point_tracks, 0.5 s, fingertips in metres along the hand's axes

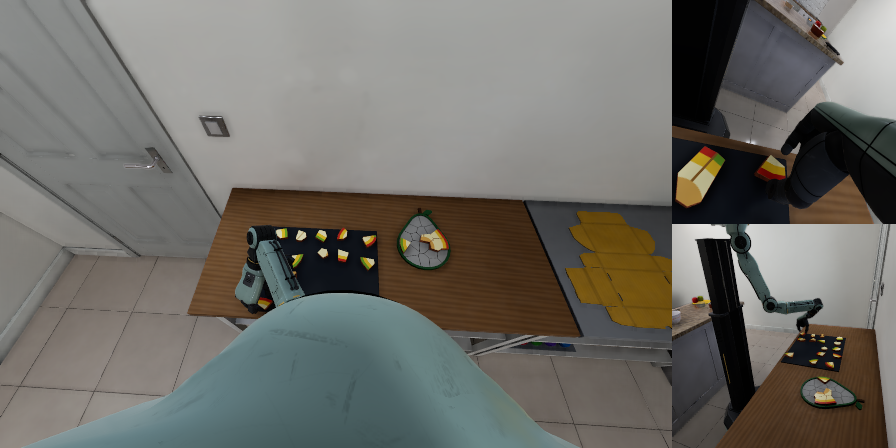R -258 265 908, 0 55 83, -44 75 -49, 26, tips 20 24 149, 20 87 150, 8 52 89, -13 49 80. Base. Camera 1802, 0 -55 -83
0: (251.6, 287.3, 0.808)
1: (264.7, 293.4, 0.920)
2: (257.0, 305.3, 0.897)
3 thumb: (0.020, 0.024, 0.149)
4 index: (0.020, 0.087, 0.150)
5 middle: (0.008, 0.052, 0.089)
6 ring: (-0.013, 0.049, 0.080)
base: (0.000, 0.000, 0.000)

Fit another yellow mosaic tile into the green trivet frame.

0: (253.2, 289.4, 0.823)
1: (265.9, 295.1, 0.934)
2: (258.3, 306.9, 0.911)
5 middle: (0.008, 0.053, 0.089)
6 ring: (-0.013, 0.048, 0.079)
